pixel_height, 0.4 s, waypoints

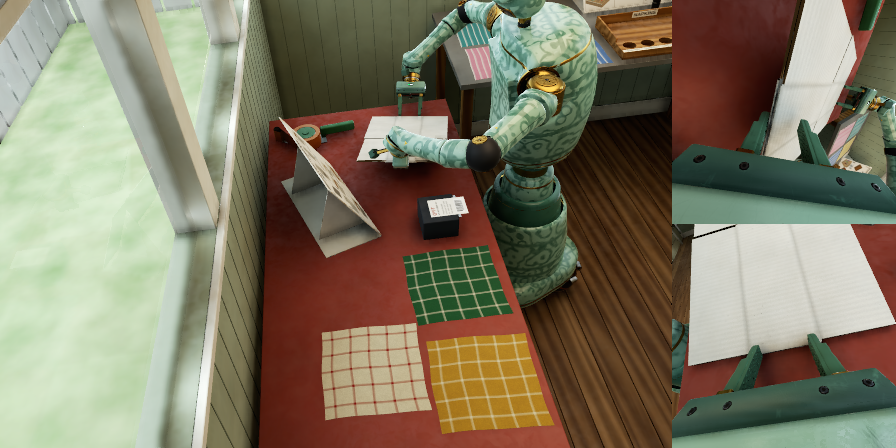R 144 1336 1959, -13 58 -81, -99 -1 15, 64. L 87 1225 1545, 9 78 61, 10 -62 78, 40. Base. Camera 1353, -8 70 71, 99 11 0

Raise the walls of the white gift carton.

R409112017500500500500 L402153137500500500499 B500500500
